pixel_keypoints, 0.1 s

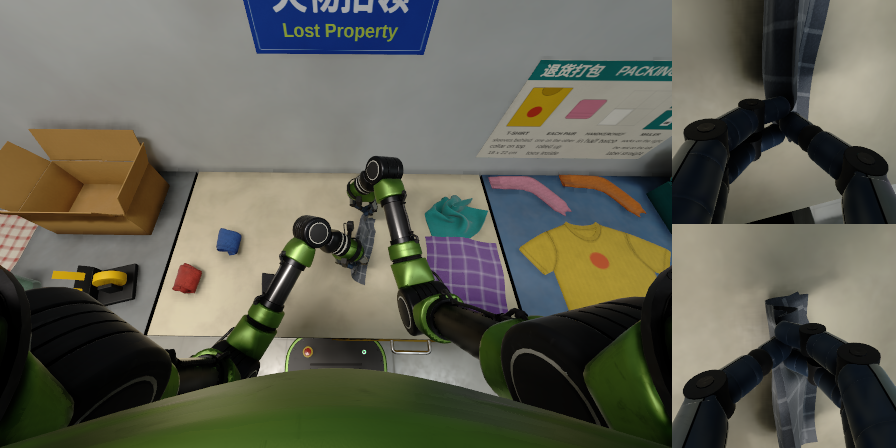R 98 -48 904, 19 44 88, 96 12 -26, 0, tips 0 -3 145, 12 2 146, -12 6 146. L 53 118 816, 19 42 89, 96 12 -26, 0, tips 0 5 145, 12 -5 147, -12 -6 147. Base. Head 0 62. Camera 1664, 0 -47 -88

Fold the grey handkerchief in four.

R516449520520478516525479515t500512494i500490495m500491496 L501537523513558517507556518t500488494i500511495m500510495 B500500500 E501500
